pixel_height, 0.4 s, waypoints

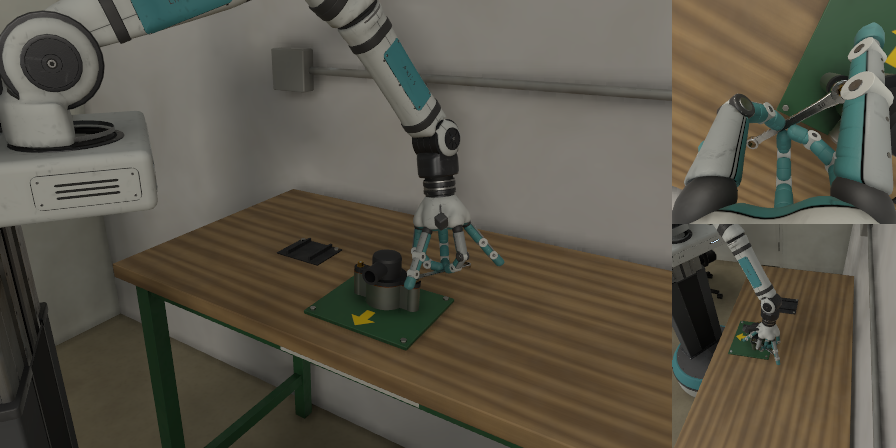R 205 477 947, 10 98 -19, -43 21 88, 8, tips 0 -12 132, 103 -33 138, 7 10 132, -7 10 133, -102 -33 138. Base. Camera 546, 0 37 93, 100 1 0

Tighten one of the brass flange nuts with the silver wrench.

R451276068501535500492t500504497i500500500m499498498r500498499l500500500 B500500500
